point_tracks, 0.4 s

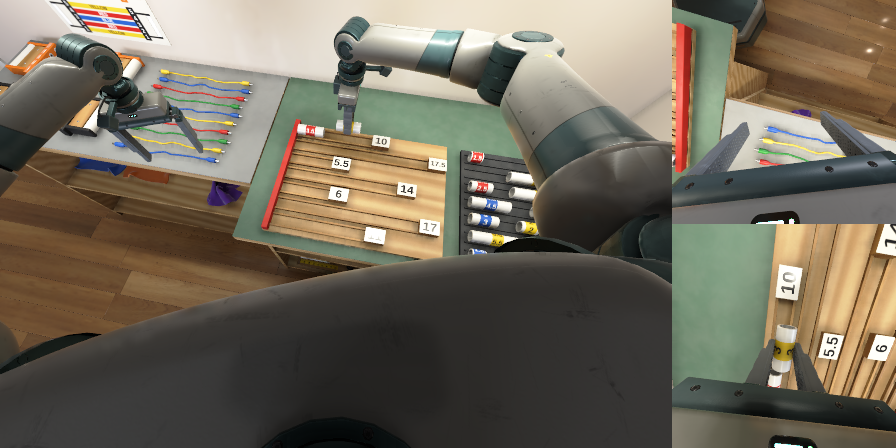R 40 -312 823, 0 38 92, -19 91 -38, 32. L -446 -198 712, 0 38 93, -98 19 -8, 128. Base. Head -12 68. Camera 1533, 0 -38 -93
0: (349.5, 92.2, 0.712)
1: (349.1, 118.2, 0.832)
2: (346.2, 130.7, 0.813)
10: (142.3, 117.5, 0.601)
11: (144.3, 155.2, 0.707)
12: (199.9, 146.0, 0.718)
base: (0.000, 0.000, 0.000)
head: (-0.210, 1.179)

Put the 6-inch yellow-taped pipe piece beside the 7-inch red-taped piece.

0: (334.2, 92.5, 0.727)
1: (335.5, 118.8, 0.846)
2: (333.0, 128.8, 0.830)
10: (142.2, 117.6, 0.602)
11: (144.2, 155.3, 0.707)
12: (199.8, 146.0, 0.718)
head: (-0.207, 1.179)
